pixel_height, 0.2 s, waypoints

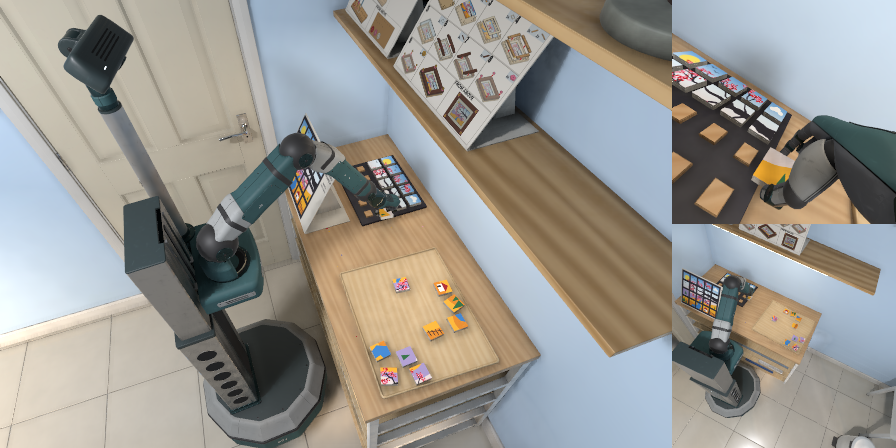R 128 1165 1050, -11 98 19, 96 5 27, 31, tips 16 14 124, 15 75 125, 7 44 66. Base. Camera 1227, -4 76 65, 100 6 0

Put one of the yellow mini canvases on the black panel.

R383204052502497501485t500505500i500495499m500500501 B500500500
